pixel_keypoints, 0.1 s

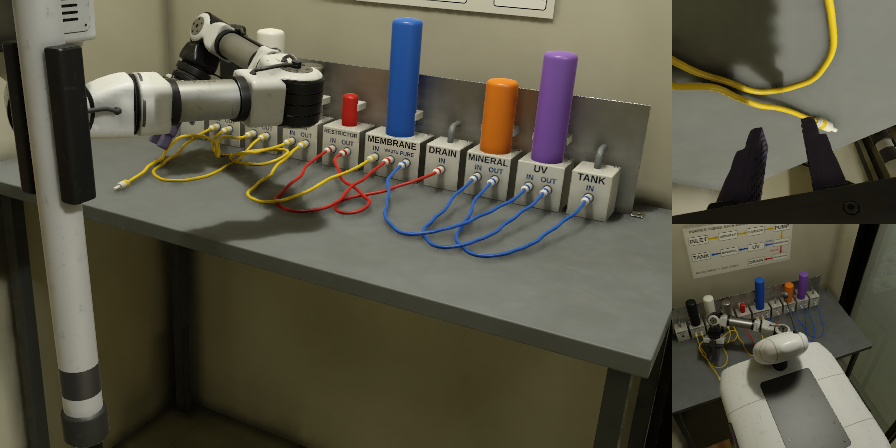R -336 -161 1521, -45 89 5, 54 32 -78, 30. Base. Camera 479, 4 -93 -36

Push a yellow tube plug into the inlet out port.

R335288496304372485321380491 B500500500
